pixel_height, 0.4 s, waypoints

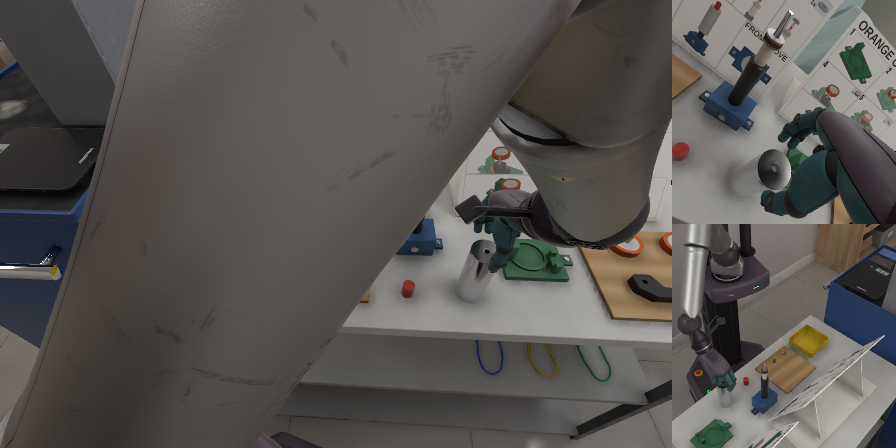R 227 455 347, 0 100 0, 7 0 100, 61, tips 15 9 124, 24 85 125, 6 85 125, -10 40 66, -21 39 60. Camera 594, -3 75 66, 100 3 0

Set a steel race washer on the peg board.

R478186230500500500474t500512500i500487500m500488500r500500500l500500500
